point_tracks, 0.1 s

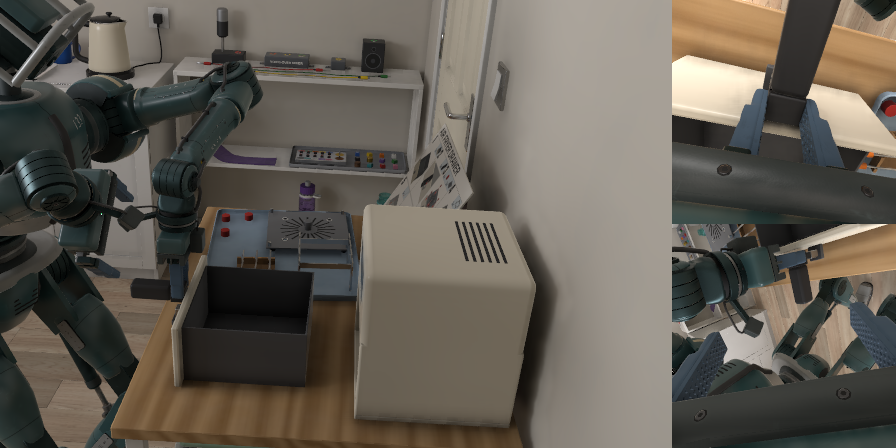R -327 15 1077, 13 33 94, -8 94 -32, 110. L -280 111 1289, -6 90 44, 3 -44 90, 29. Base. Camera 1587, 5 -90 -44
0: (79.5, 204.8, 0.965)
1: (124.1, 192.7, 1.098)
2: (109.0, 274.9, 1.057)
10: (176.5, 224.9, 1.237)
11: (182.1, 277.9, 1.311)
12: (176.0, 292.0, 1.267)
base: (0.000, 0.000, 0.000)

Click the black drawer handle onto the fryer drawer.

0: (79.5, 204.8, 0.965)
1: (124.1, 192.6, 1.098)
2: (109.0, 274.8, 1.057)
10: (177.4, 233.1, 1.238)
11: (181.3, 289.8, 1.300)
12: (178.8, 295.7, 1.281)
